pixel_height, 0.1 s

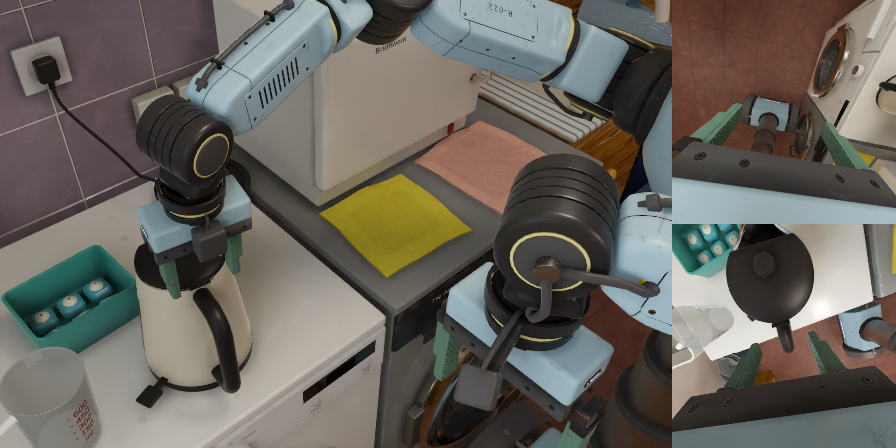R -154 574 545, -6 99 9, 85 0 53, 65. L 140 486 307, 0 100 0, -66 0 76, 110. Camera 812, 0 67 74, 100 -1 0

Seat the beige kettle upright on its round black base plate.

R202281224500500500500 L499409326
